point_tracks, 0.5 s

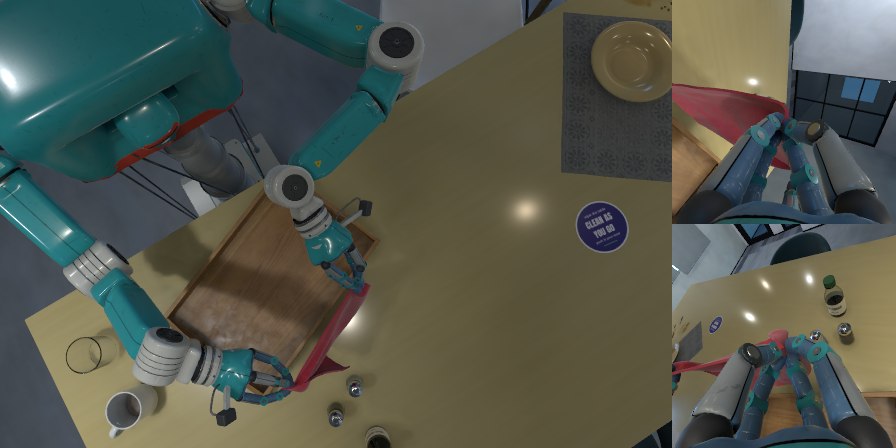R -87 276 766, 85 34 40, -48 18 86, 0, tips 0 -6 124, 9 0 124, 0 6 127, -4 0 122. L 36 105 783, 52 78 35, 76 -24 -60, 0, tips 0 4 123, 8 0 127, 0 -10 125, -5 0 127. Camera 1106, -1 -15 -99
0: (218.3, 367.5, 0.718)
1: (286.7, 382.9, 0.758)
2: (282.3, 381.4, 0.775)
3: (0.000, -0.006, 0.124)
4: (0.009, 0.000, 0.124)
5: (0.000, 0.006, 0.127)
6: (-0.004, 0.000, 0.122)
10: (318.9, 230.2, 0.741)
11: (359.8, 281.6, 0.777)
12: (350.9, 283.5, 0.789)
13: (0.000, 0.004, 0.123)
14: (0.008, 0.000, 0.127)
15: (0.000, -0.010, 0.125)
16: (-0.005, 0.000, 0.127)

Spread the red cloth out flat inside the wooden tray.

0: (219.4, 371.9, 0.695)
1: (283.4, 380.9, 0.762)
2: (277.4, 376.3, 0.777)
3: (0.000, 0.023, 0.100)
4: (-0.031, 0.000, 0.087)
5: (0.000, -0.037, 0.083)
6: (0.033, 0.000, 0.087)
10: (314.6, 228.1, 0.741)
11: (355.5, 278.4, 0.781)
12: (346.5, 280.3, 0.793)
13: (0.000, -0.024, 0.100)
14: (-0.039, 0.000, 0.084)
15: (0.000, 0.031, 0.086)
16: (0.043, 0.000, 0.083)
